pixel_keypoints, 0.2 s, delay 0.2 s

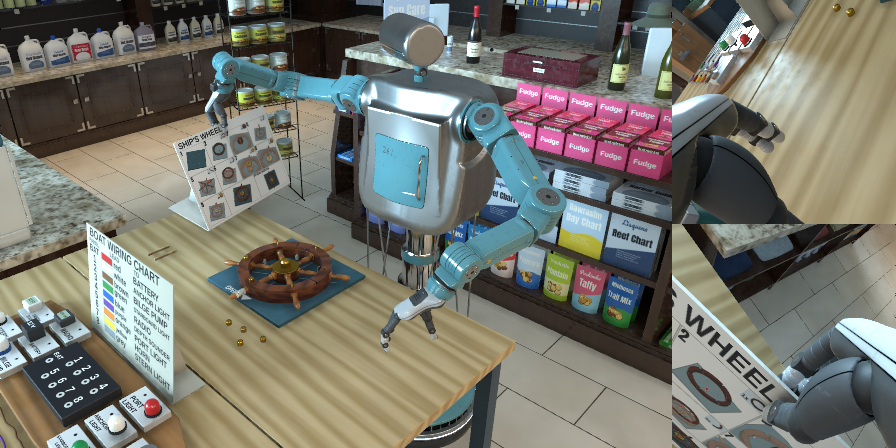R -380 -317 2024, 33 91 27, -78 9 62, 0, tips 15 41 124, 21 53 125, 3 52 125. L 168 262 1362, 3 88 47, 97 -14 20, 96, tips 15 11 123, 21 -104 125, 4 -104 125. Base. Camera 991, -3 -88 -47

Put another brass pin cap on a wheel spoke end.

R368311488386360493381363491t504536480i499476487m502488493 L574605500t500500500i500499500m500500500
